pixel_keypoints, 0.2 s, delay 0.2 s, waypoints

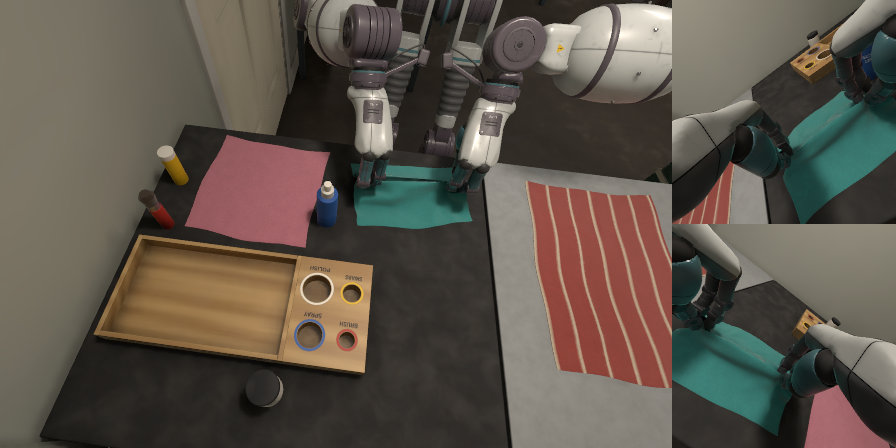R 70 -109 720, -4 51 86, -2 86 -51, 0, tips 21 62 150, 31 76 155, 5 76 154. L 249 -89 716, -4 50 86, 15 -85 50, 0, tips 22 -54 152, 32 -70 155, 6 -59 152. Base. Camera 625, 4 -49 -87

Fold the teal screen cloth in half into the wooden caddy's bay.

R541342468532405474532416473t503517492i498480492m501492496 L648359466623418473624430473t503479491i498517493m500502499 B500500500
